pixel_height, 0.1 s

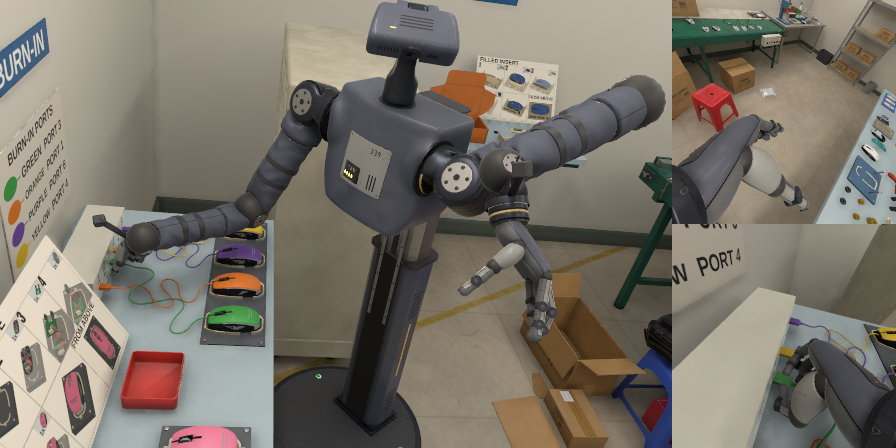R -430 960 1212, -45 89 0, 0 0 100, 5, tips 16 32 107, 18 60 109, 7 45 62, -10 43 55, -22 42 50. L 318 526 657, -46 66 -59, -88 -24 42, 96, tips 15 12 123, 21 -106 124, 4 -106 125, -13 -107 122, -28 -104 102. Base. Camera 991, 7 53 85, 99 -14 0

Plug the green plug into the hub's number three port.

R115265030500500500504t500497501i500503500m500500500r500500500l500499501 L500310466500500500500 B500500500
